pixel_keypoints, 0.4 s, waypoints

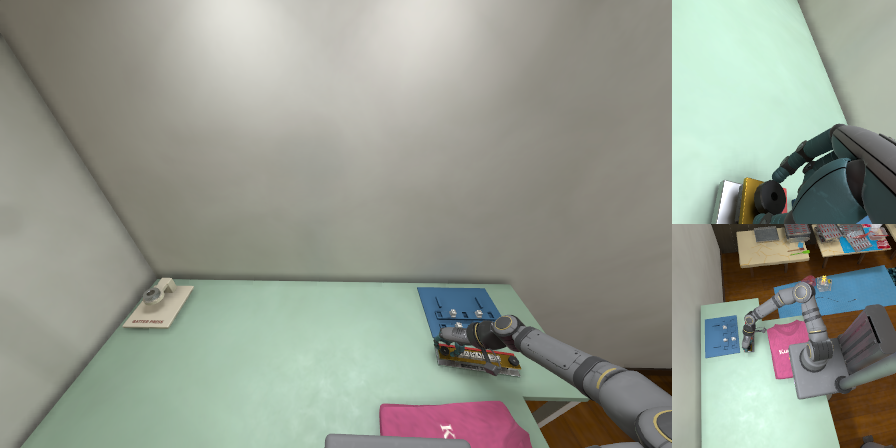R 330 379 724, 1 81 58, -78 -36 51, 17, tips 11 19 104, 16 60 105, 5 38 58. Base. Camera 1576, 0 -81 -58

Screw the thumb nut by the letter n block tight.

R619652500611688506604683494t492514499i509487498m500500499 B500500500
